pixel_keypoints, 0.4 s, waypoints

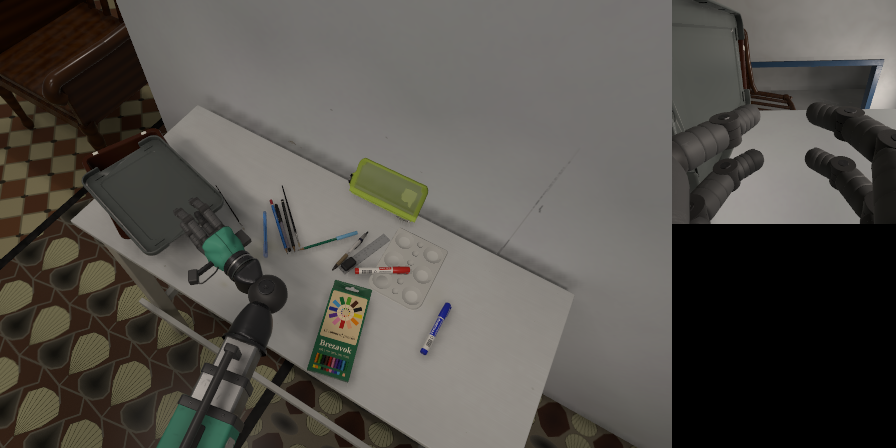R -302 -18 932, -71 -61 35, 3 -53 -85, 30, tips 18 -23 146, 18 23 146, -18 23 147, -18 -23 147. Camera 1025, 5 -52 -85

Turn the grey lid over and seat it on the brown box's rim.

R398574595367531590362512588t500500500i500500500m500500500r500500500
